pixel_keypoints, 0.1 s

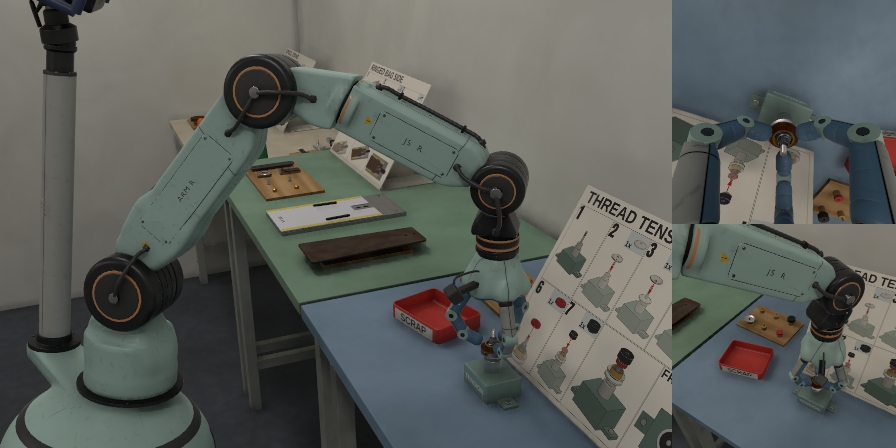R 231 179 1132, 4 93 36, -17 -35 92, 30, tips 0 -23 133, 20 11 132, -20 11 133. Base. Camera 661, -5 -93 -36

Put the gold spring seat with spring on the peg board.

R658569500660689504650669497t500505499i497498500m504498499 B500500500
